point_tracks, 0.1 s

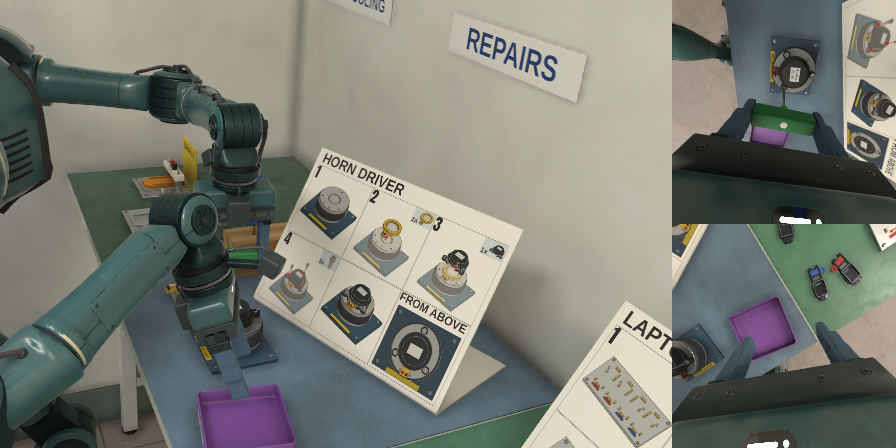R -120 178 923, 25 88 39, 10 38 -92, 85. L -155 53 1103, -9 90 42, 95 -5 31, 75. Base. Camera 707, 9 -90 -42
0: (207.8, 284.1, 0.876)
1: (239.8, 343.5, 0.972)
2: (237.7, 390.7, 0.875)
10: (233.6, 184.4, 1.053)
11: (262.3, 256.7, 1.118)
12: (198.7, 260.8, 1.089)
base: (0.000, 0.000, 0.000)

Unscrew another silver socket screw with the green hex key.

0: (207.6, 284.5, 0.876)
1: (239.6, 344.0, 0.972)
2: (237.5, 391.1, 0.875)
10: (233.0, 184.7, 1.053)
11: (258.3, 263.6, 1.099)
12: (202.8, 254.7, 1.108)
